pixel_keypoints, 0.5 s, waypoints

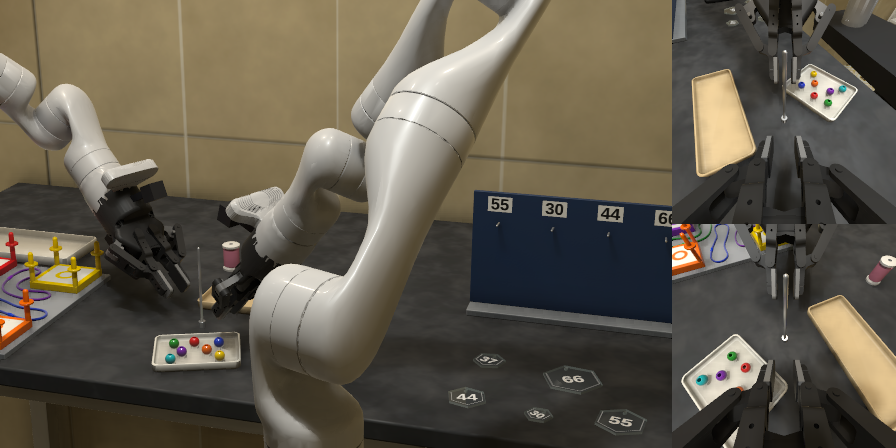R -142 106 1521, -50 57 66, 66 -25 71, 21. L -240 78 1605, 57 77 -27, -66 24 -71, 24. Camera 1429, 0 -95 -32

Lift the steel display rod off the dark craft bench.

R413556525364632524385619524 L290484500
